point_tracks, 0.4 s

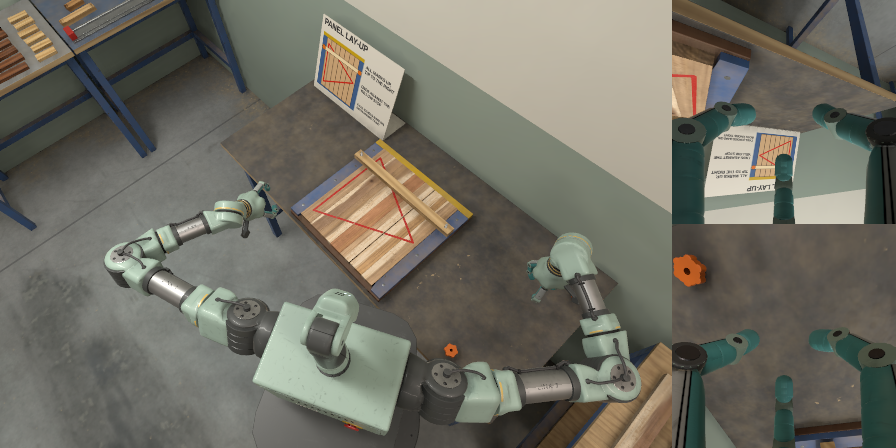R 581 177 1210, 12 46 88, -99 0 13, 51, tips 0 -33 147, 29 17 146, -29 17 146. L -232 -79 1400, 28 -23 93, -91 25 33, 58, tips 0 37 146, 32 -18 146, -31 -18 146. Base. Camera 2163, -8 -47 -88
0: (553.8, 269.7, 1.104)
1: (552.9, 285.4, 1.205)
2: (526.6, 285.1, 1.214)
3: (0.000, -0.033, 0.147)
4: (0.029, 0.017, 0.146)
5: (-0.029, 0.017, 0.146)
10: (247.2, 205.9, 1.288)
11: (254.4, 202.1, 1.413)
12: (274.5, 195.7, 1.387)
13: (0.000, 0.037, 0.146)
14: (0.032, -0.018, 0.146)
15: (-0.031, -0.018, 0.146)
base: (0.000, 0.000, 0.000)

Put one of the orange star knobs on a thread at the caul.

0: (591.9, 269.7, 1.104)
1: (585.9, 292.8, 1.196)
2: (560.8, 278.2, 1.222)
3: (0.000, -0.035, 0.147)
4: (0.030, 0.017, 0.146)
5: (-0.030, 0.017, 0.146)
10: (247.3, 206.0, 1.287)
11: (254.4, 202.1, 1.412)
12: (274.6, 195.7, 1.386)
14: (0.032, -0.018, 0.147)
15: (-0.032, -0.018, 0.146)
